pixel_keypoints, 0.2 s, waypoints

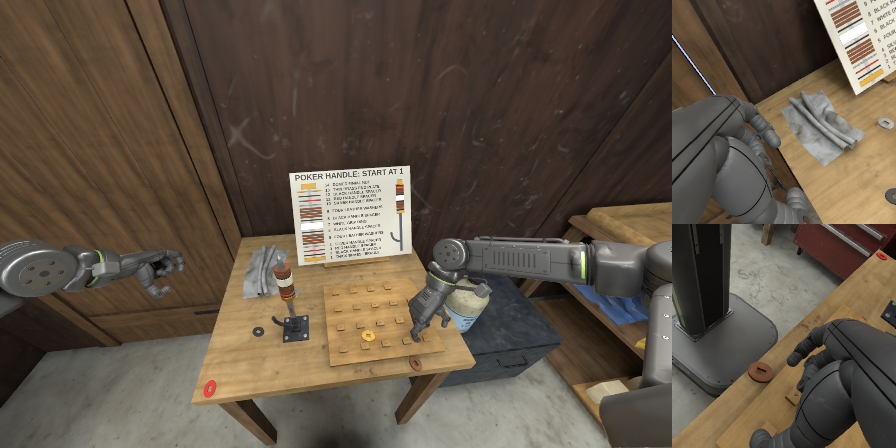R 227 259 534, 30 87 40, -90 39 -17, 42, tips 12 2 99, 12 77 100, 5 37 62, -8 34 56, -18 33 50. L -345 124 487, 38 73 57, -1 62 -79, 25, tips 13 -13 91, 14 -65 92, 5 -36 62, -8 -34 56, -18 -33 49. Base. Camera 622, 0 -78 -62

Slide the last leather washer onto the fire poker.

R583633513601671521583693512t500500500m500500500r500500500l500500500 L244540519290608512307579521t500500500i500500500m500500499r500500500l500501501 B500500500
